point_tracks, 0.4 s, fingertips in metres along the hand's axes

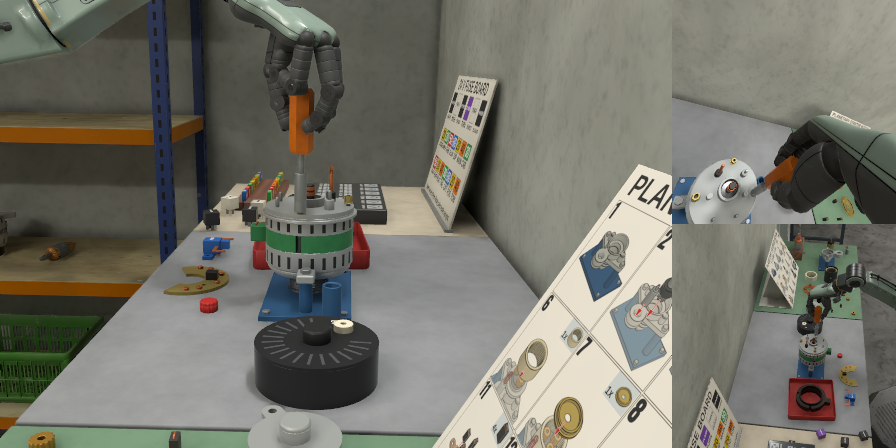R -44 -132 793, -1 97 25, 85 15 -51, 20, tips 19 36 148, 31 76 150, 8 75 150, -13 50 68. Base. Camera 323, 2 -97 -25
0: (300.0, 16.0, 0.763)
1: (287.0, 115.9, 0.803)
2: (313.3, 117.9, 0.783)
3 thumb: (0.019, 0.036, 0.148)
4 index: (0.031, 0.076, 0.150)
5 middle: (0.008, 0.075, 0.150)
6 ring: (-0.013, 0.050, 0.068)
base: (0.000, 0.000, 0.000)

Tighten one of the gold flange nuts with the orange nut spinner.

0: (301.5, 15.5, 0.764)
1: (294.4, 115.0, 0.812)
2: (307.9, 117.9, 0.774)
3 thumb: (0.019, 0.035, 0.148)
4 index: (0.032, 0.078, 0.150)
5 middle: (0.008, 0.076, 0.150)
6 ring: (-0.013, 0.050, 0.070)
